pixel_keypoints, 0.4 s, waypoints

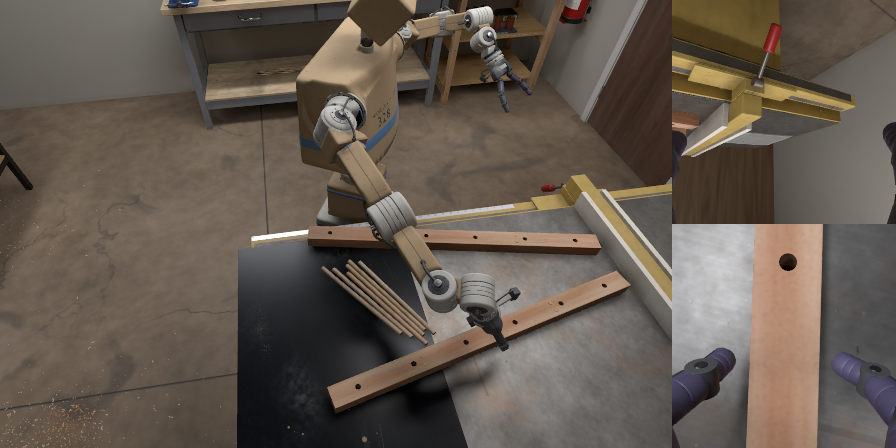R 373 254 1016, 40 49 77, 36 69 -63, 64, tips 0 -41 146, 0 40 147. L 627 -429 1456, 55 83 11, 71 -53 45, 126, tips 0 75 146, 0 -74 147. Base. Camera 987, -2 -66 -75

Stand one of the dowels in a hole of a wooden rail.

R650618469646620475668669469t500499500i500501500 L662269500i500500500
